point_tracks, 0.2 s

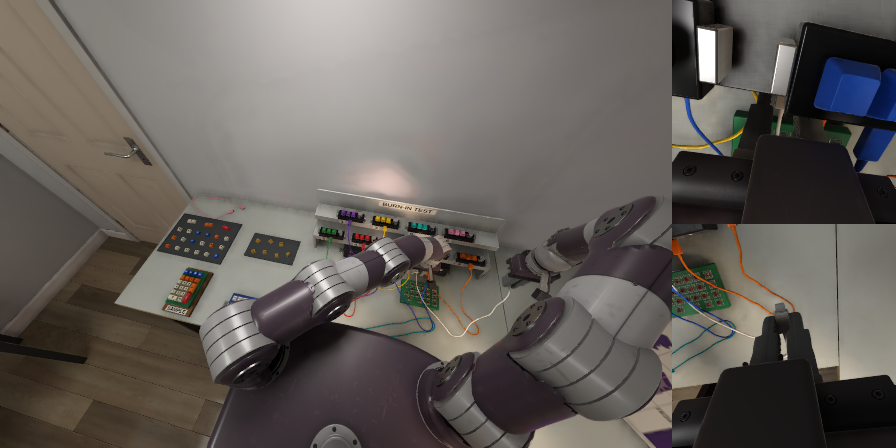R 502 167 712, 2 54 84, 97 18 -13, 11. L 308 177 937, 3 47 88, 98 17 -13, 23. Base. Camera 908, 0 -59 -81
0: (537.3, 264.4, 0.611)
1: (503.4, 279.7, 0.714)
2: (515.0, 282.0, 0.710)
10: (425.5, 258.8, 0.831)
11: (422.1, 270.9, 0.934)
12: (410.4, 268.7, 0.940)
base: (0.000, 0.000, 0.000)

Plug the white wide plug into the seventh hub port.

0: (537.2, 264.3, 0.611)
1: (505.4, 280.1, 0.714)
2: (512.9, 281.5, 0.711)
10: (426.2, 258.5, 0.824)
11: (422.7, 270.8, 0.926)
12: (410.9, 268.5, 0.932)
